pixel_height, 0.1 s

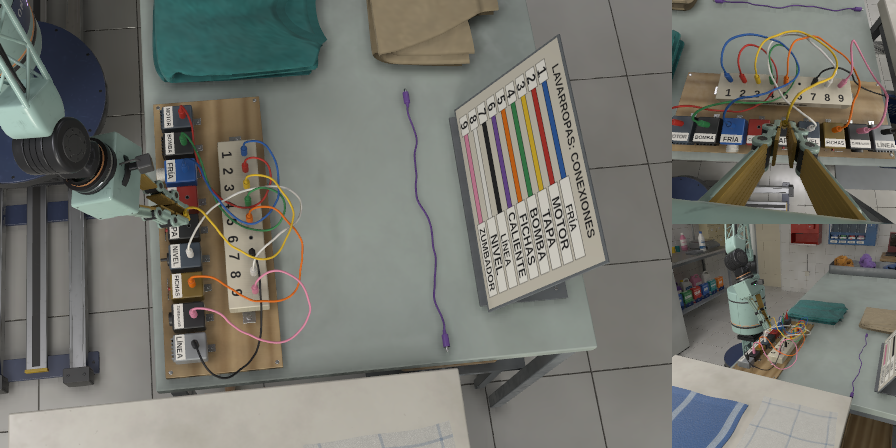R -234 1574 586, 43 90 3, 2 2 -100, 11. Base. Camera 1686, 4 94 34, 100 -4 0

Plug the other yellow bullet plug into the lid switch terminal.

R175215095499500500489 B500500500
